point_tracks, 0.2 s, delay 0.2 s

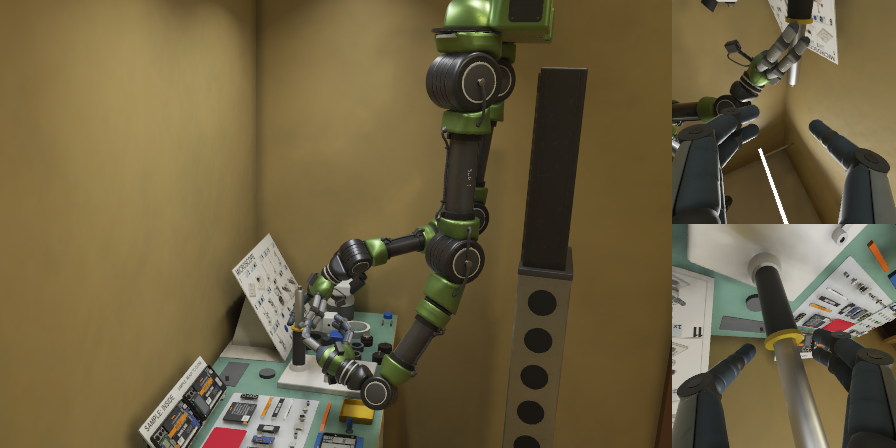R -101 266 1708, -53 81 -27, 50 4 -87, 62, tips 0 -40 146, 12 39 147, -12 39 147. L -32 244 1559, -28 -58 76, -94 -1 -34, 54, tips 0 36 145, 12 -35 146, -12 -35 146. Base. Camera 1591, 3 -97 -23
0: (321.3, 284.8, 1.740)
1: (290.8, 319.6, 1.744)
2: (304.5, 324.9, 1.672)
3: (0.000, -0.040, 0.146)
4: (0.012, 0.039, 0.147)
5: (-0.012, 0.039, 0.147)
10: (335.7, 359.3, 1.467)
11: (307.6, 323.4, 1.546)
12: (336.4, 321.9, 1.571)
13: (0.000, 0.036, 0.145)
14: (0.012, -0.035, 0.146)
15: (-0.012, -0.035, 0.146)
base: (0.000, 0.000, 0.000)

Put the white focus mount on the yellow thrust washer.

0: (337.2, 270.7, 1.766)
1: (306.4, 304.4, 1.770)
2: (317.8, 306.9, 1.694)
3: (0.000, -0.041, 0.146)
4: (0.012, 0.040, 0.147)
10: (335.7, 359.3, 1.467)
11: (307.6, 323.3, 1.546)
12: (336.4, 321.9, 1.572)
13: (0.000, 0.037, 0.145)
